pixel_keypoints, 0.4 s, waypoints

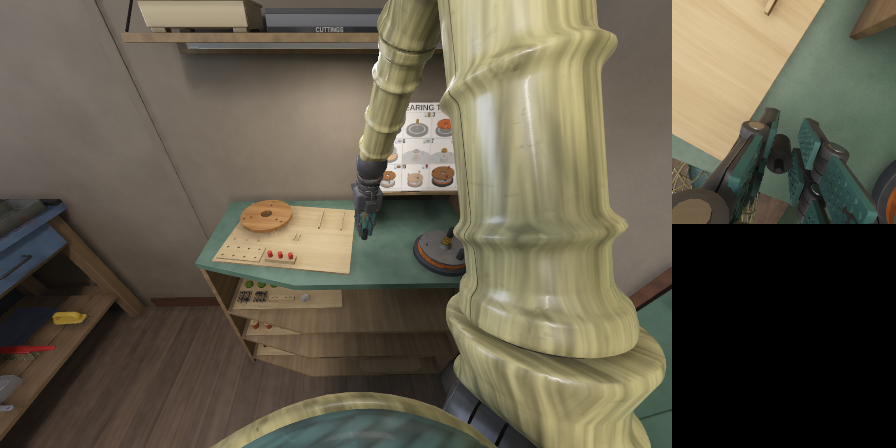R 95 12 783, -1 78 63, 99 -10 14, 20. Camera 613, 0 -78 -63

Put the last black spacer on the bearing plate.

R578452493568498496574497492
